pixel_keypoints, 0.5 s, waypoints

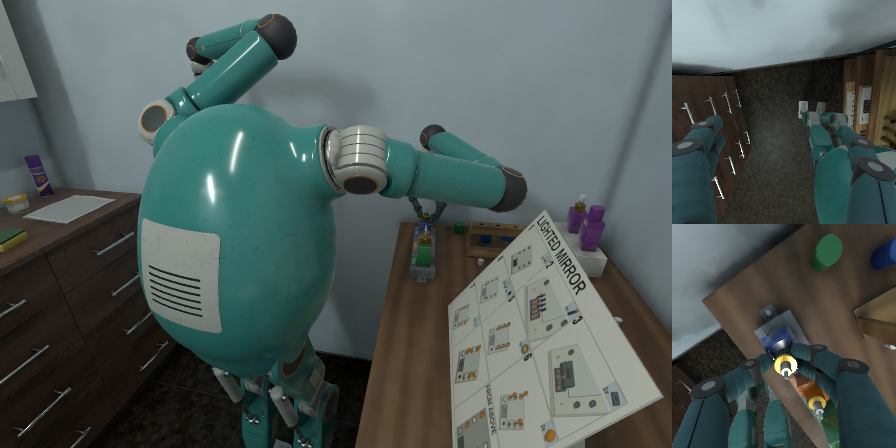R 276 -28 1095, 3 90 44, 74 28 -61, 23, tips 0 -20 144, 12 16 145, -12 23 147. L -369 -268 1098, 3 89 45, 91 16 -38, 126, tips 0 75 145, 12 -74 147, -12 -74 147. Base. Camera 559, -3 -90 -45

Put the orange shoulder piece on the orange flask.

R592429500580481504597488496t500494501i500511501m500504500 L372307500 B500500500
